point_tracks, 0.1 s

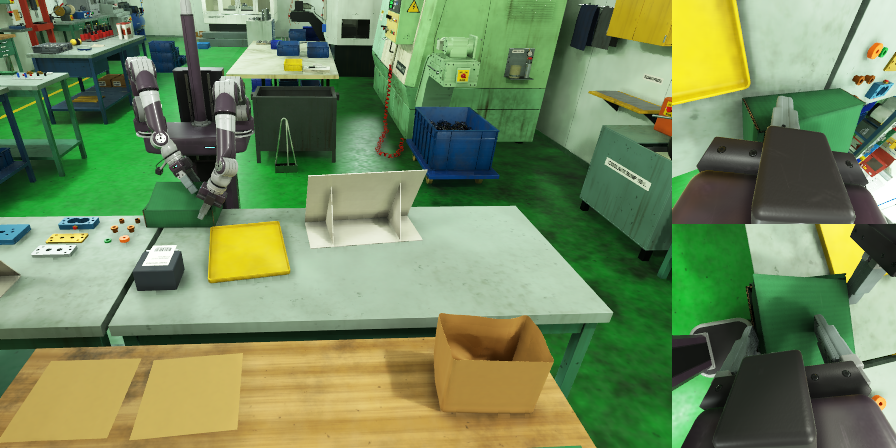R -555 -145 1737, 54 80 26, 5 28 -96, 82. L -503 -34 1638, -52 75 40, -85 -43 -30, 0. Base. Camera 1695, 2 -87 -49
0: (176.0, 161.3, 1.706)
1: (198.5, 184.0, 1.786)
2: (191.8, 189.2, 1.688)
10: (213.8, 188.9, 1.590)
11: (198.1, 212.8, 1.635)
12: (203.2, 215.1, 1.641)
base: (0.000, 0.000, 0.000)

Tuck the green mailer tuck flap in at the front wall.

0: (176.2, 162.9, 1.705)
1: (199.2, 183.7, 1.795)
2: (192.6, 191.7, 1.697)
10: (213.8, 189.0, 1.590)
11: (198.1, 212.9, 1.635)
12: (203.2, 215.2, 1.641)
